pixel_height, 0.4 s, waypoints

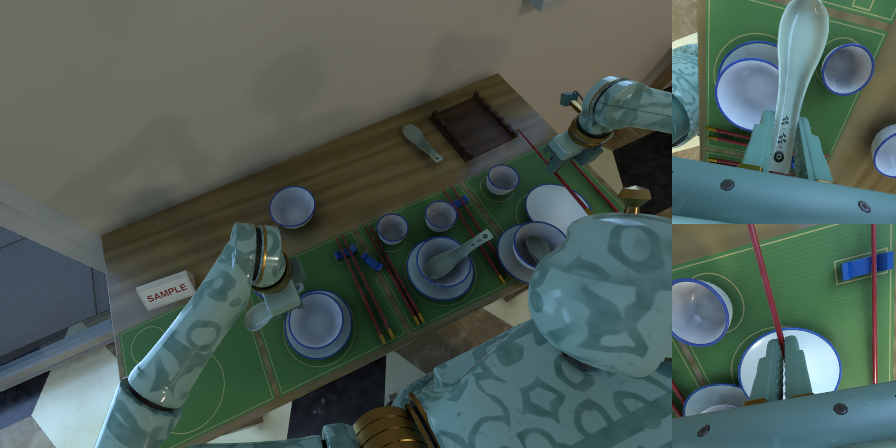R 439 696 466, -2 100 5, 92 0 40, 5. L -141 621 166, 2 100 0, -39 1 92, 20. Base. Camera 784, -8 89 44, 100 9 0

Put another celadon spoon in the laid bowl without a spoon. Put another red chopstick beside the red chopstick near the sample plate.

R553167088500501500495 L290293164500502501480 B470429503
